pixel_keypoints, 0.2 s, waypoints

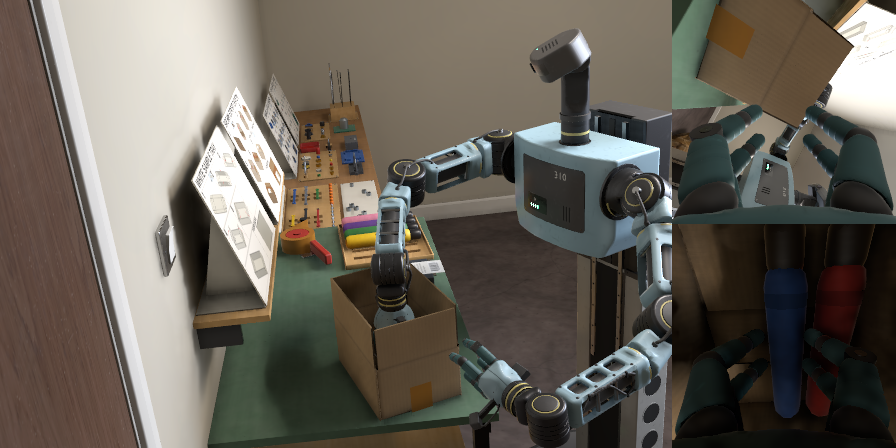R 137 296 1692, 12 92 37, 94 -23 26, 40, tips 19 -28 130, 19 28 131, -19 29 131, -19 -27 131. L 251 258 1457, -44 -29 85, -54 -67 -51, 44, tips 18 30 131, 19 -30 131, -19 -30 131, -19 30 131. Base. Camera 1756, -11 -92 -37

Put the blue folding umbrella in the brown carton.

R556628500547706499577693501t500495500i500508500m500508500r500494500 L671747500623686499640718501t500501501i500500500m500500500r500499500 B500500500
